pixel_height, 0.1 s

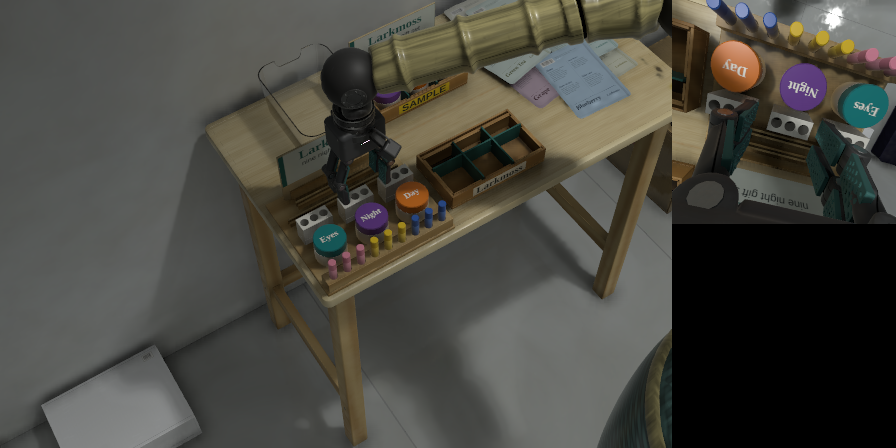R -41 1227 964, 1 100 -1, -86 0 -51, 65. Camera 1324, -5 81 58, 100 6 0

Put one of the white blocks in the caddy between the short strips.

R353182089500500501500
